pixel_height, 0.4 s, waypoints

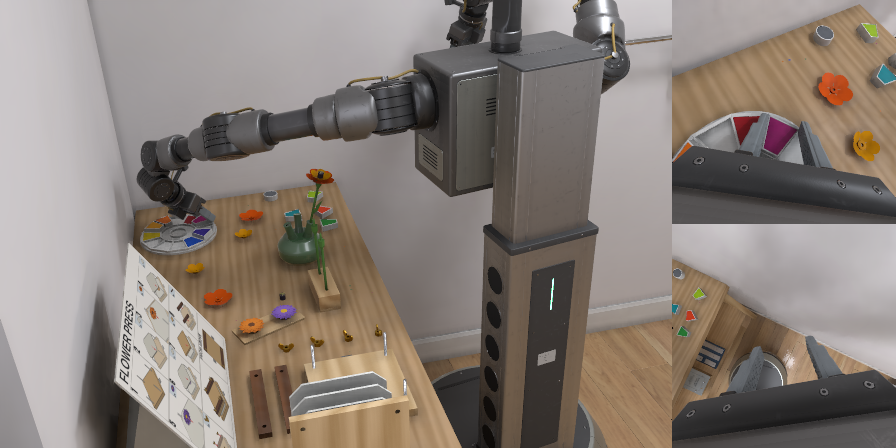R 287 598 2009, -22 92 32, 66 -10 75, 59. L -419 929 1822, 39 75 54, 82 -2 -57, 42. Base. Camera 962, -3 47 88, 100 6 0

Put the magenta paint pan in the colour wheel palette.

R456059364500500500500 L203215030495500505491 B500500500
